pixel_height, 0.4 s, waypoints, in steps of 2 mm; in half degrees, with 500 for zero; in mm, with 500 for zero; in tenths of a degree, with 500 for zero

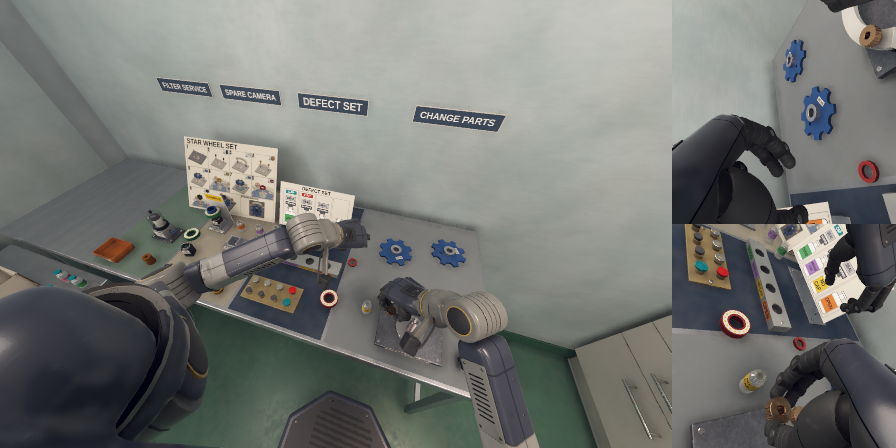R 141 563 227, -1 100 2, -55 -2 83, 17, tips 15 31 124, 23 63 125, 6 63 125, -10 43 56, -22 42 51. L 38 522 412, -8 83 56, -99 0 -14, 35, tips 15 -22 125, 24 -72 125, 7 -72 125, -10 -40 66, -21 -39 60. Base. Camera 1575, 0 73 68, 100 0 0

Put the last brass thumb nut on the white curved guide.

R436297504500515500485t501513496i499493498m500494498r500500500l501499501 L348242527t500500500m500500500r500501499l500500500 B500500500
